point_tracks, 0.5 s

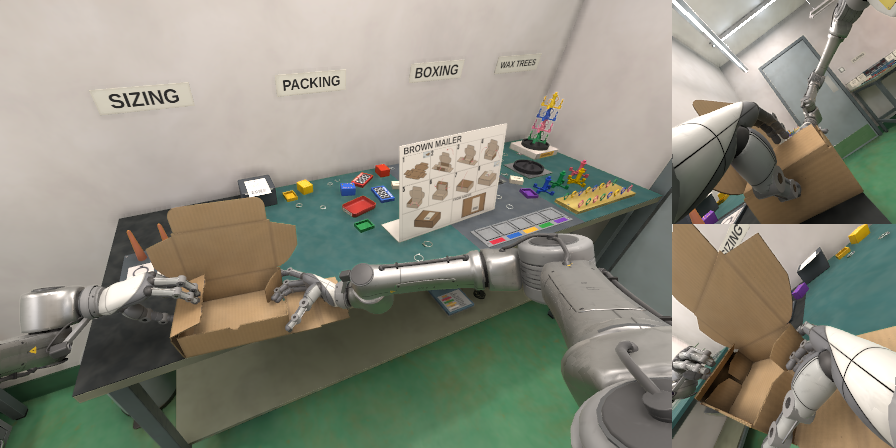R -137 190 731, -87 45 -17, -38 -43 82, 104, tips 7 -25 127, 25 144 111, 8 86 135, -5 87 132. L -330 181 656, 70 42 58, -66 70 28, 68, tips 11 -6 134, 25 -89 135, 7 -91 136, -11 -44 71. Base. Head -23 37. Camera 1447, 0 -80 -60
0: (321.9, 278.1, 0.751)
1: (284.2, 320.0, 0.680)
2: (272.4, 286.8, 0.781)
3: (0.007, -0.025, 0.127)
4: (0.025, 0.144, 0.111)
5: (0.008, 0.086, 0.135)
6: (-0.005, 0.087, 0.132)
10: (120.9, 290.4, 0.587)
11: (172.0, 319.2, 0.669)
12: (193.0, 293.9, 0.644)
13: (0.011, -0.006, 0.134)
14: (0.025, -0.089, 0.135)
15: (0.007, -0.091, 0.136)
16: (-0.011, -0.044, 0.071)
base: (0.000, 0.000, 0.000)
head: (-0.396, 0.645)

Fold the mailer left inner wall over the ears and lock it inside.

0: (322.1, 281.8, 0.757)
1: (284.6, 323.3, 0.685)
2: (273.5, 291.4, 0.789)
3: (0.006, -0.035, 0.120)
4: (0.024, 0.142, 0.112)
5: (0.007, 0.086, 0.136)
6: (-0.012, 0.086, 0.131)
10: (121.1, 290.6, 0.589)
11: (171.9, 319.5, 0.671)
12: (193.2, 293.6, 0.646)
13: (0.011, -0.006, 0.133)
14: (0.025, -0.090, 0.135)
base: (0.000, 0.000, 0.001)
